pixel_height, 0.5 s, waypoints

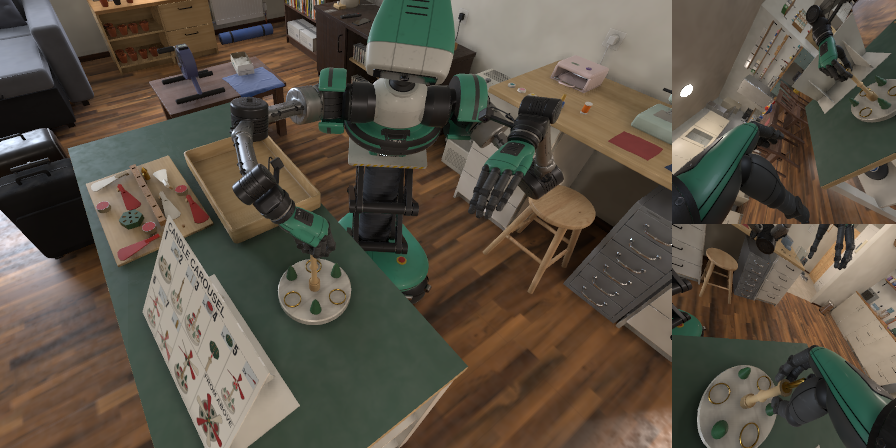R -38 647 505, -1 100 -1, 99 1 -10, 20, tips 15 29 124, 24 64 125, 6 64 125, -10 40 66, -21 39 60. L 330 525 537, -8 90 -42, 70 35 62, 96, tips 15 12 123, 21 -106 124, 4 -106 125, -13 -107 122, -28 -104 102. Base. Camera 834, 2 74 67, 100 -2 0

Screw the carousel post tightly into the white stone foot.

R312248187501492499501t500500500m500499499r500500500l500500500 L486203309i500500500m500500500
